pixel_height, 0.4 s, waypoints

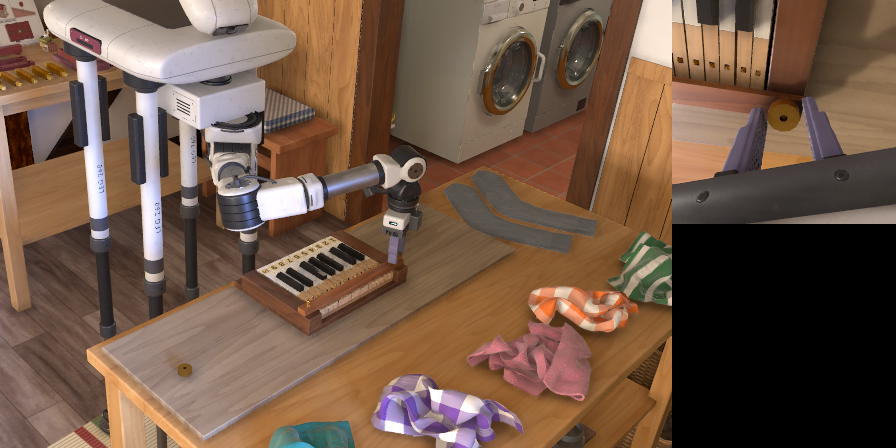R 202 957 1549, 0 100 0, 37 0 93, 35. Base. Camera 1043, 3 50 87, 100 -7 0

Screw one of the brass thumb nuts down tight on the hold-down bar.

R395252085500429500494 B500500500
